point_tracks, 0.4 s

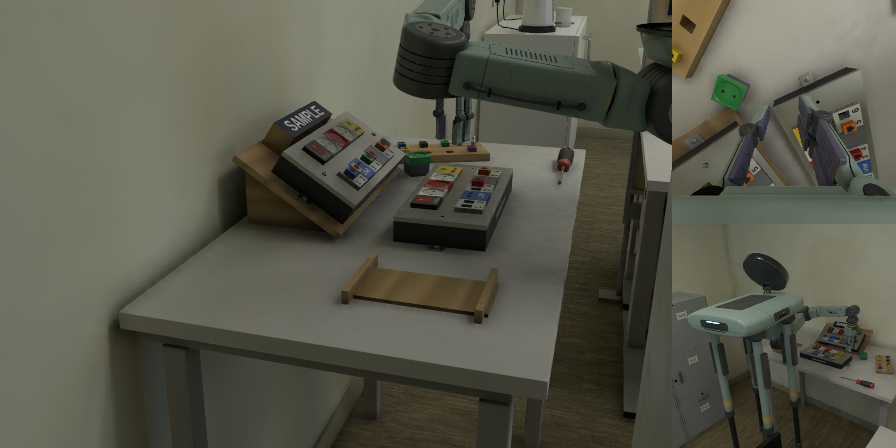R 226 -181 1498, 2 94 34, 71 23 -67, 36. Base. Camera 464, -1 -94 -35
0: (451.7, 69.2, 1.457)
1: (438.4, 128.7, 1.517)
2: (461.5, 132.9, 1.479)
base: (0.000, 0.000, 0.000)

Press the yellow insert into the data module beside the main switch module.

0: (422.1, 66.6, 1.559)
1: (414.7, 121.5, 1.625)
2: (426.7, 127.1, 1.576)
